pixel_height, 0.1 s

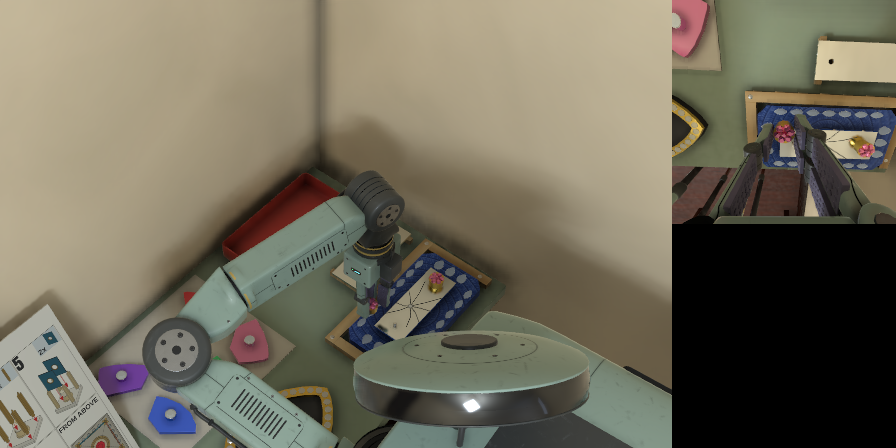R 70 1476 1092, 1 100 0, 61 0 80, 25. Base. Camera 1559, 1 76 65, 100 -1 0

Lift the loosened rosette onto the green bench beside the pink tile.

R354296083501549501491 B500500500
